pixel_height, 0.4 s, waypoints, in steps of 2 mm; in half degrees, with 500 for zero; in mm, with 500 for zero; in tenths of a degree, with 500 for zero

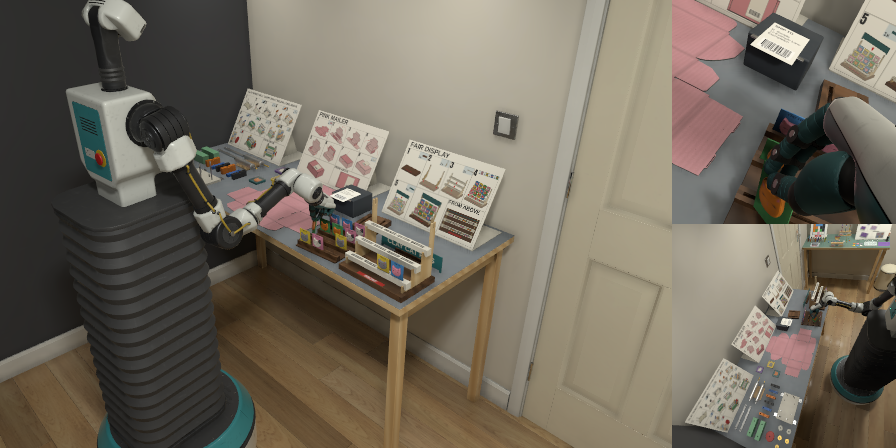R -73 898 1750, -23 94 26, 65 -5 76, 0, tips 15 42 124, 24 52 125, 6 51 125, -10 41 59, -22 40 53. Base. Camera 1798, 0 47 88, 100 0 0

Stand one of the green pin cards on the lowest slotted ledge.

R318217451500501499500t500509497i499497499m499496499r499502498l500501498
